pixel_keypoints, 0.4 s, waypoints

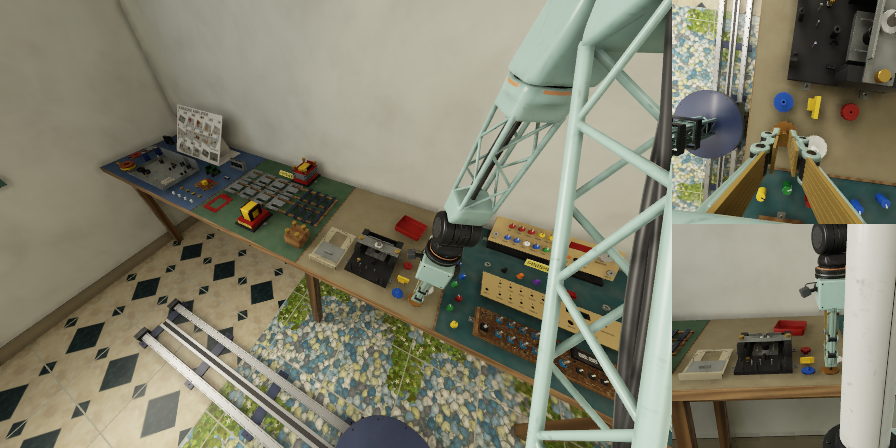R 291 247 787, 0 70 72, 48 -63 61, 16. Camera 782, 0 -70 -72

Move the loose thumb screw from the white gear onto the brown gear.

R591576501580611497582595505
